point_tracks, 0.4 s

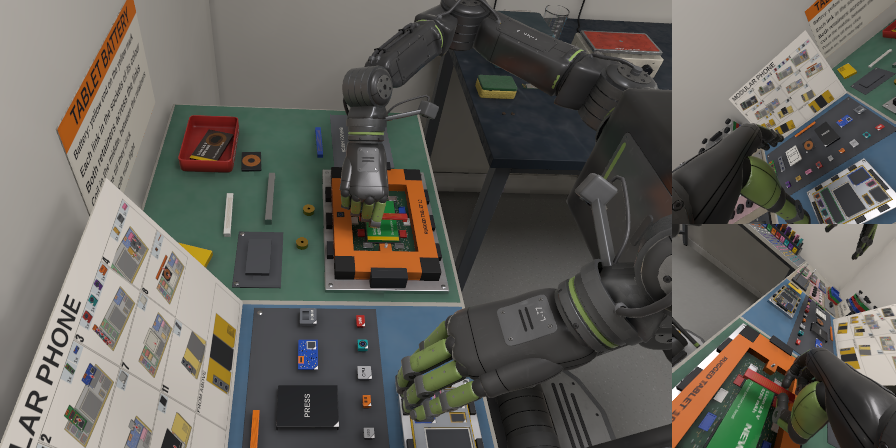R 61 -9 929, -3 69 72, 1 72 -69, 1, tips 18 34 106, 19 57 108, 6 44 64, -10 41 57, -21 39 53. L 127 147 511, -7 68 73, 100 2 7, 96, tips 15 12 123, 21 -106 124, 4 -106 125, -13 -107 122, -28 -104 102. Base. Camera 710, 7 -68 -73
0: (375.7, 164.6, 0.842)
1: (369.4, 213.5, 0.936)
2: (370.1, 222.2, 0.921)
3: (0.018, 0.034, 0.106)
4: (0.019, 0.057, 0.108)
5: (0.006, 0.044, 0.064)
6: (-0.010, 0.041, 0.057)
7: (-0.021, 0.039, 0.053)
10: (504.4, 305.2, 0.423)
11: (526.0, 376.6, 0.515)
12: (407.4, 376.6, 0.506)
13: (0.015, 0.012, 0.123)
14: (0.021, -0.106, 0.124)
15: (0.004, -0.106, 0.125)
16: (-0.013, -0.107, 0.122)
17: (-0.028, -0.104, 0.102)
base: (0.000, 0.000, 0.000)

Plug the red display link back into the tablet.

0: (376.1, 176.4, 0.858)
1: (369.7, 224.0, 0.950)
2: (370.4, 232.1, 0.936)
3: (0.018, 0.040, 0.103)
4: (0.020, 0.051, 0.105)
7: (-0.020, 0.039, 0.054)
10: (504.2, 304.3, 0.424)
11: (525.7, 375.9, 0.515)
12: (407.2, 375.8, 0.507)
